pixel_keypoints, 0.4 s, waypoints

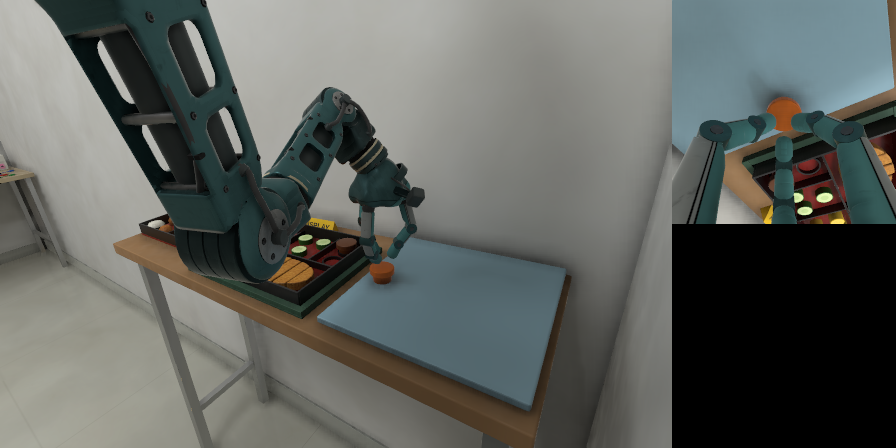R 78 47 607, 8 93 37, -100 6 6, 19, tips 0 -18 152, 15 9 152, -15 9 152. Base. Camera 345, -9 -92 -38

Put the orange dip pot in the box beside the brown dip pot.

R543443515564542503524544504t500486500i513508500m487508500 B500500500
